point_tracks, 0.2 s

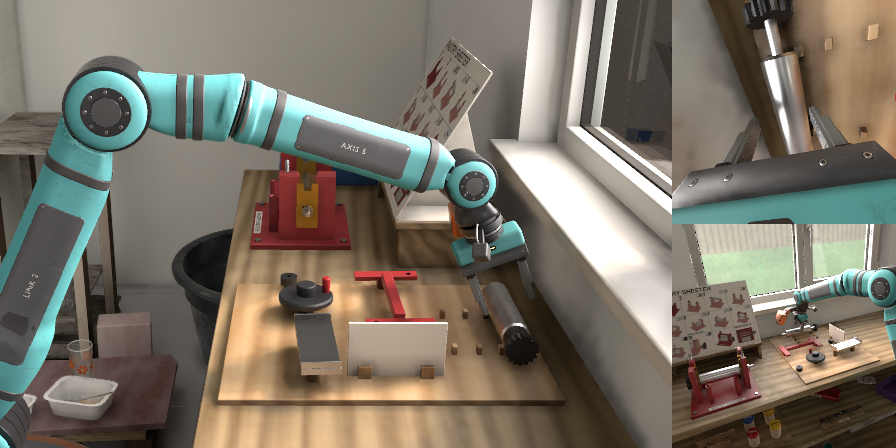R 282 124 1419, 35 87 34, -94 34 9, 69. Base. Camera 1459, 2 -94 -35
0: (483.9, 234.9, 1.378)
1: (530.7, 288.8, 1.414)
2: (479.7, 306.6, 1.423)
base: (0.000, 0.000, 0.000)

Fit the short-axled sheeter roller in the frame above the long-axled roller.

0: (482.6, 247.4, 1.386)
1: (529.1, 300.7, 1.422)
2: (478.4, 318.3, 1.431)
